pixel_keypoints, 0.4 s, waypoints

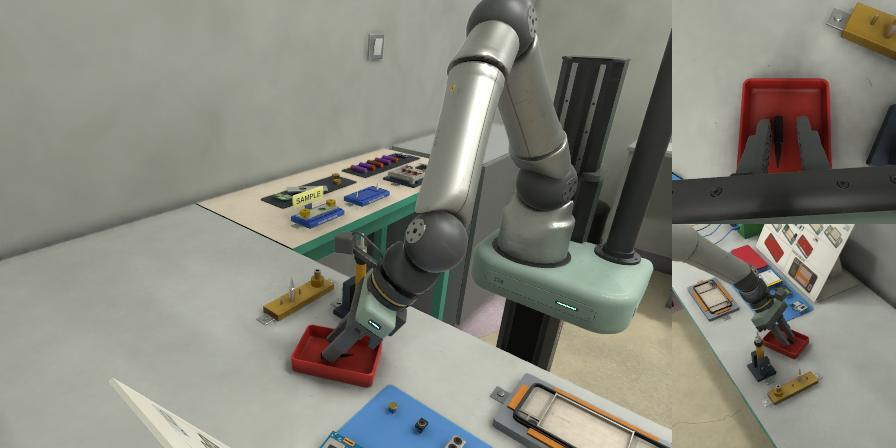R -2 178 645, -57 70 43, 18 -40 90, 24. Camera 1255, 2 -91 -41

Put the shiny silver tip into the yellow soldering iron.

R547593492
